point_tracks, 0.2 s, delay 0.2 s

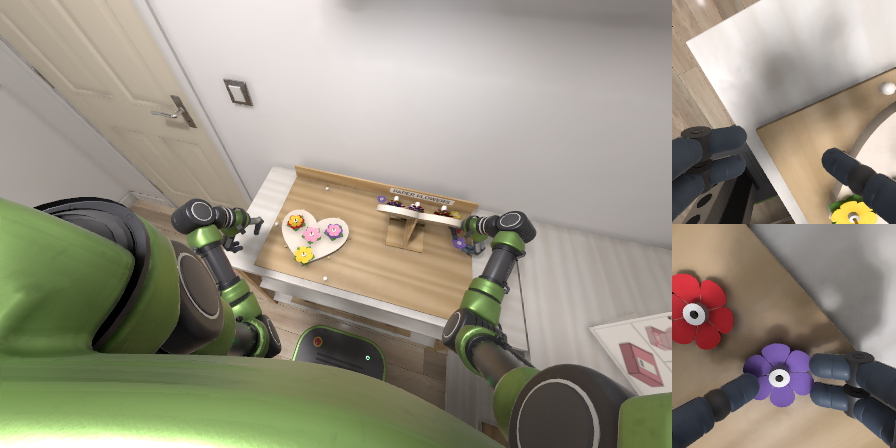R 473 76 873, 0 51 86, 59 70 -41, 34, tips 0 -26 130, 12 25 130, -12 25 131. L -302 55 782, 0 51 86, 72 -60 35, 53, tips 0 36 133, 12 -34 134, -12 -35 135. Base. Camera 811, 0 -51 -86
0: (475.1, 227.4, 0.770)
1: (452.9, 237.9, 0.884)
2: (464.3, 248.1, 0.862)
3: (0.000, -0.026, 0.130)
4: (0.012, 0.025, 0.130)
5: (-0.012, 0.025, 0.131)
10: (233.7, 220.8, 0.679)
11: (256.1, 232.4, 0.795)
12: (237.8, 245.7, 0.769)
13: (0.000, 0.036, 0.133)
14: (0.012, -0.034, 0.134)
15: (-0.012, -0.035, 0.135)
base: (0.000, 0.000, 0.000)

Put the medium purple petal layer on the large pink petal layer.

0: (473.9, 240.8, 0.720)
1: (449.8, 249.2, 0.835)
2: (461.2, 259.4, 0.817)
3: (0.000, -0.024, 0.129)
4: (0.012, 0.023, 0.130)
5: (-0.012, 0.024, 0.130)
10: (233.6, 220.8, 0.679)
11: (256.1, 232.4, 0.795)
12: (237.7, 245.7, 0.769)
14: (0.012, -0.035, 0.134)
